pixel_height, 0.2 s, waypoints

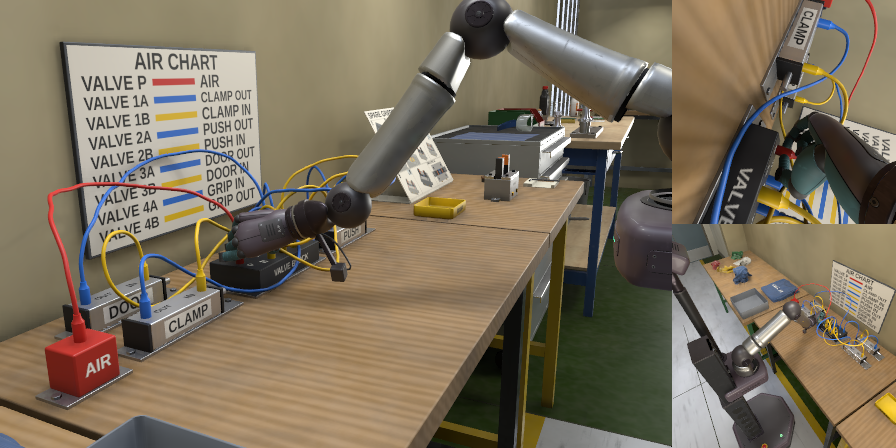R -183 309 1027, -55 45 71, -79 -2 -61, 1, tips 16 36 106, 18 58 109, 7 45 62, -10 43 56, -22 42 50. Base. Camera 366, 0 24 97, 100 2 0

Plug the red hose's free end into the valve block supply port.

R236253060500500500499t505525482i506473479m500499501r500500500l501499501 B500500500
